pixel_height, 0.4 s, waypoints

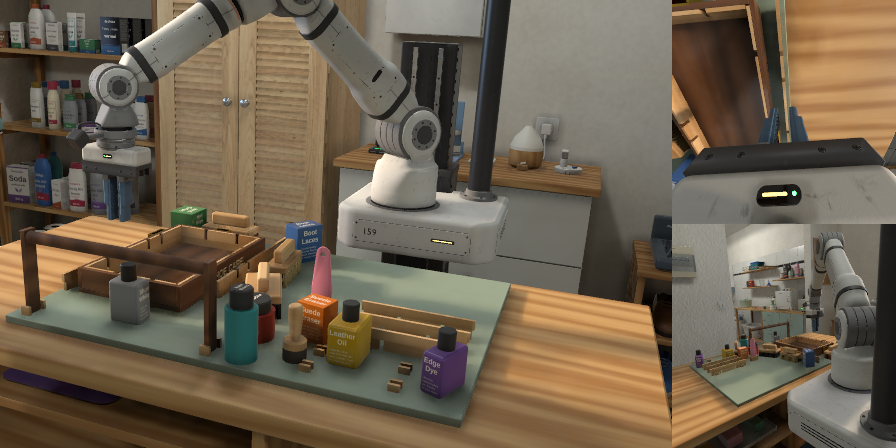R -370 330 1175, 0 100 0, -94 0 34, 15. Base. Camera 440, 1 27 96, 100 -5 0

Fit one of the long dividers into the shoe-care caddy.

R116215106500501500498 B500500500
